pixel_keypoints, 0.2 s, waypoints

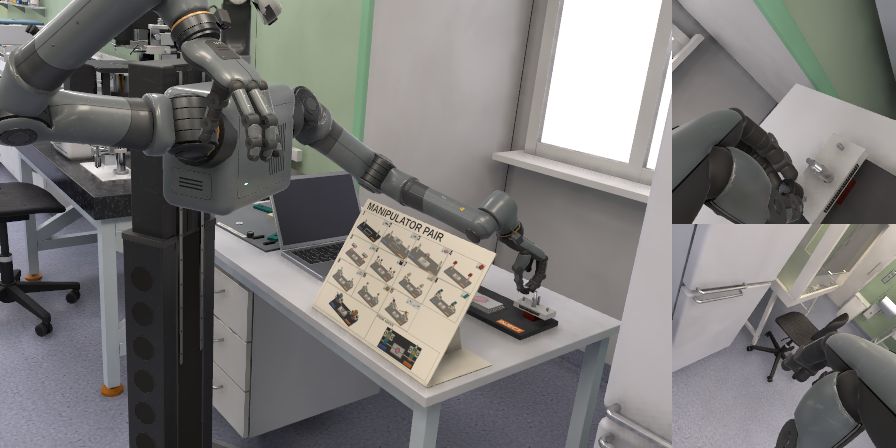R -134 -112 912, -7 95 31, 82 23 -53, 96, tips 17 -13 122, 29 106 123, 6 107 125, -18 107 121. L 469 152 1665, -8 95 31, -94 3 -33, 13, tips 17 -31 123, 25 -61 125, 6 -61 124, -14 -42 56. Base. Camera 715, 7 -95 -31

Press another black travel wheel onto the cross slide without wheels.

R403238501t500500500i500500500m500500500r500500500 L695526501684595503690593500t503480493i499511496m500508497r500500500 B500500500
